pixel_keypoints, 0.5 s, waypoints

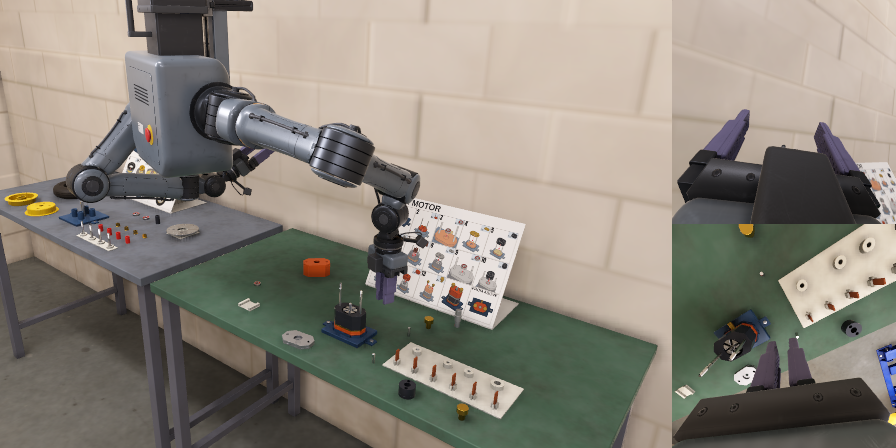R 118 174 1349, -2 93 35, 53 31 -79, 16. L -231 -252 1795, 74 -62 25, 52 31 -80, 94. Base. Camera 1640, 2 -94 -35

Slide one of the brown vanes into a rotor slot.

R566597492556659490569668495 L398415500435387500420376500 B500500500
